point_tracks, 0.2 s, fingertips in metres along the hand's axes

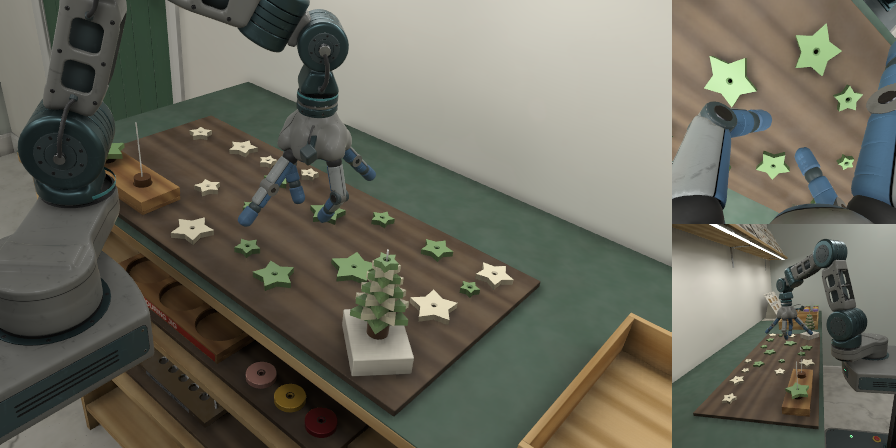R -39 -33 1035, -7 84 54, -65 -45 61, 44, tips 0 -31 157, 124 0 138, 0 31 157, -124 0 138. Base. Camera 639, 6 -84 -54
0: (314.5, 133.2, 0.970)
1: (323.2, 211.0, 1.015)
2: (298.2, 193.6, 1.054)
3 thumb: (0.000, -0.031, 0.157)
4 index: (0.124, 0.000, 0.138)
5 middle: (0.000, 0.031, 0.157)
6 ring: (-0.124, 0.000, 0.138)
base: (0.000, 0.000, 0.000)

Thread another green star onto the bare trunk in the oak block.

0: (342.9, 153.5, 0.960)
1: (352.2, 230.7, 1.006)
2: (324.2, 213.4, 1.044)
3 thumb: (0.000, -0.032, 0.157)
4 index: (0.123, 0.000, 0.139)
